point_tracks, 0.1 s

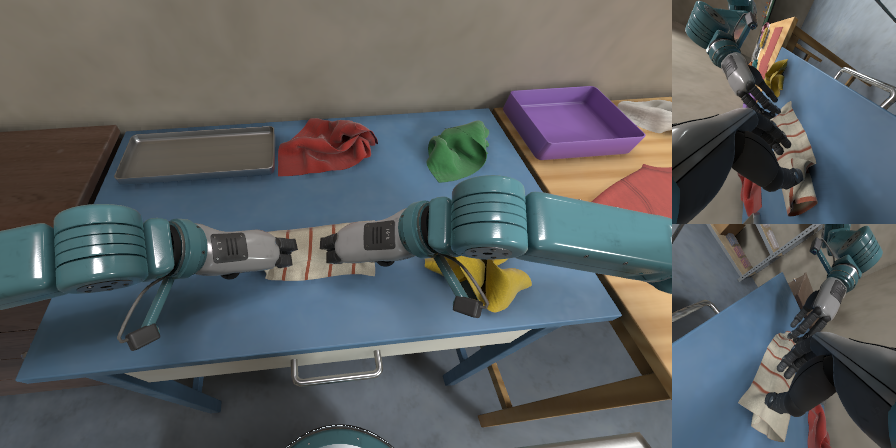R 32 50 488, -6 24 97, -100 -6 -5, 35, tips 15 22 124, 22 72 125, 4 71 125. L -111 60 481, -2 23 97, -97 21 -7, 34, tips 15 -22 125, 21 -72 125, 4 -72 125. Base. Head -6 54. Camera 1261, 0 -58 -81
0: (367.6, 241.1, 0.372)
1: (372.7, 256.1, 0.489)
2: (337.8, 254.0, 0.487)
3: (0.015, 0.022, 0.124)
4: (0.022, 0.072, 0.125)
5: (0.004, 0.071, 0.125)
10: (240.8, 251.1, 0.364)
11: (244.5, 266.0, 0.479)
12: (279.8, 258.1, 0.483)
13: (0.015, -0.022, 0.125)
14: (0.021, -0.072, 0.125)
15: (0.004, -0.072, 0.125)
base: (0.000, 0.000, 0.000)
head: (-0.100, 0.948)

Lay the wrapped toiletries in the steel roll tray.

0: (366.4, 222.5, 0.368)
1: (373.1, 248.3, 0.482)
2: (337.2, 246.0, 0.481)
4: (0.021, 0.072, 0.125)
5: (0.004, 0.071, 0.126)
10: (237.9, 231.9, 0.360)
11: (242.5, 258.0, 0.472)
12: (278.4, 250.0, 0.476)
13: (0.015, -0.022, 0.124)
15: (0.004, -0.072, 0.126)
